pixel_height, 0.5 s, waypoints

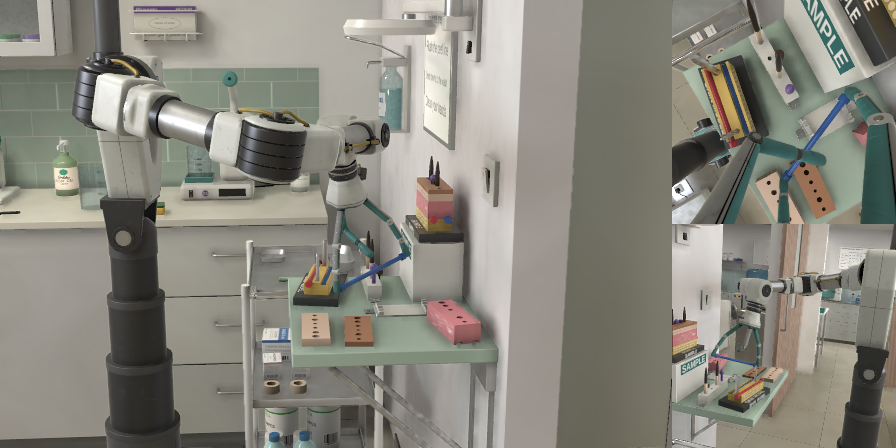R 44 517 1817, 15 96 23, 58 11 -81, 162, tips 0 53 154, 90 52 196, -91 52 196. Base. Camera 611, 0 23 97, 100 0 0

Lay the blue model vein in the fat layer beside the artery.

R316250103453426467485t500500500i491499503m509499503 B500500500
